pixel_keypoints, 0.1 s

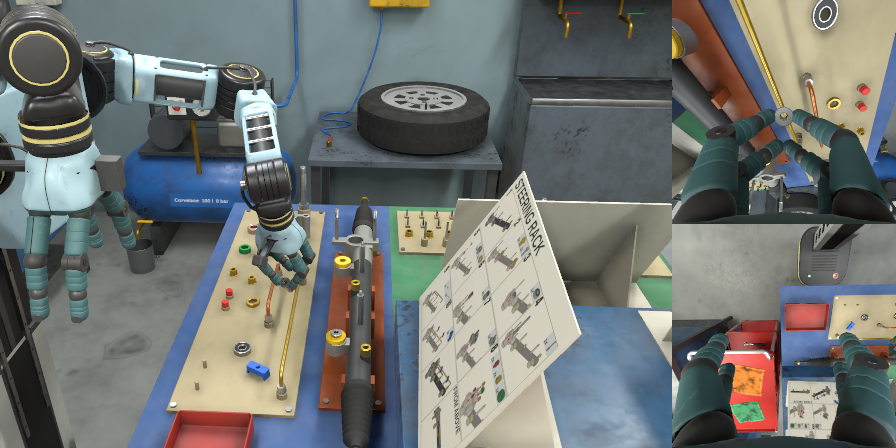R -252 46 646, 0 88 48, 6 -48 88, 112, tips 19 -66 131, 19 66 131, -19 66 131, -19 -66 131. L -87 91 1174, 10 73 67, -93 -17 32, 15, tips 18 15 131, 19 -16 131, -19 -8 129, -19 6 128. Base. Camera 757, 0 -88 -47

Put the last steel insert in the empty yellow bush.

R229402500224623500276518500 L455483525455559512465560519t500493498i500512496m500502499r500498499
